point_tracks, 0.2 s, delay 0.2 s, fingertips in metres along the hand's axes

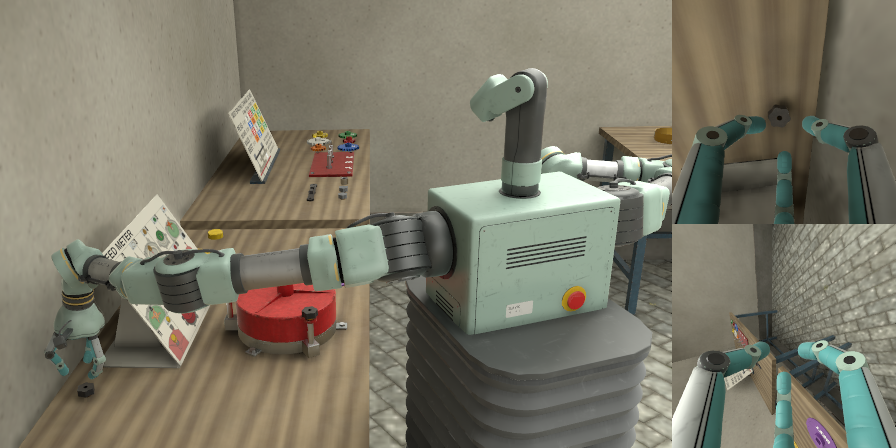R 499 -77 1815, -1 24 97, -46 86 -22, 38, tips 0 -27 147, 23 14 146, -23 13 146. L -525 293 1406, -11 91 39, -89 9 -45, 48, tips 0 32 146, 27 -16 146, -28 -15 147. Base. Camera 844, -3 -93 -37
0: (536.2, 180.9, 1.698)
1: (527.0, 185.0, 1.821)
2: (518.3, 203.5, 1.808)
3 thumb: (0.000, -0.027, 0.147)
4 index: (0.023, 0.014, 0.146)
5 middle: (-0.023, 0.013, 0.146)
10: (78.1, 315.0, 1.359)
11: (62.9, 368.1, 1.391)
12: (97.9, 362.1, 1.421)
13 thumb: (0.000, 0.032, 0.146)
14 index: (0.027, -0.016, 0.146)
15 middle: (-0.028, -0.015, 0.147)
base: (0.000, 0.000, 0.000)

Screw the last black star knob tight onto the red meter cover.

0: (536.2, 180.9, 1.698)
1: (527.0, 185.0, 1.821)
2: (518.3, 203.4, 1.808)
3 thumb: (0.000, -0.027, 0.146)
10: (81.8, 334.8, 1.375)
11: (66.6, 384.8, 1.413)
12: (101.4, 382.8, 1.431)
13 thumb: (0.000, 0.033, 0.146)
14 index: (0.028, -0.017, 0.146)
